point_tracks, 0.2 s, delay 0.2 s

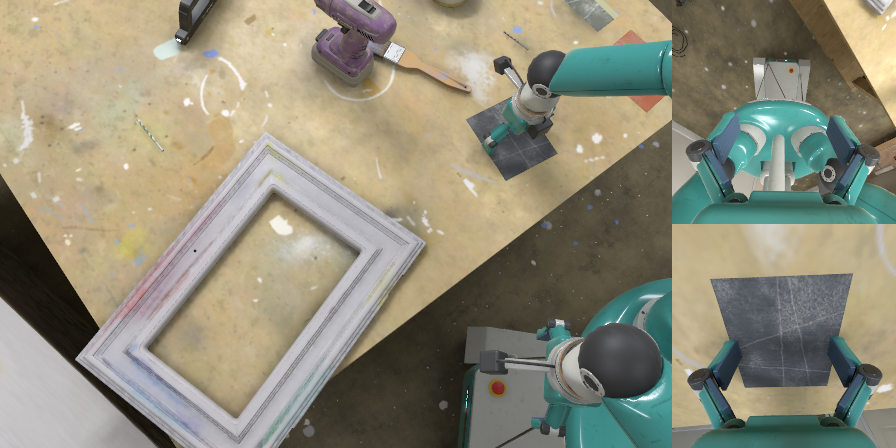R 329 -164 1271, -1 29 96, 88 -46 15, 96. L 261 196 857, -1 29 96, 15 -95 29, 96. Camera 1164, 1 -29 -96
0: (529.1, 106.5, 1.156)
1: (484.5, 149.2, 1.262)
2: (536.5, 122.1, 1.279)
10: (575.8, 370.6, 0.742)
11: (545.0, 332.6, 0.874)
12: (539.6, 425.8, 0.840)

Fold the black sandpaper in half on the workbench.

0: (528.8, 106.4, 1.156)
1: (486.6, 148.0, 1.263)
2: (534.1, 123.2, 1.279)
10: (575.5, 370.3, 0.742)
11: (544.7, 332.5, 0.874)
12: (539.4, 425.6, 0.840)
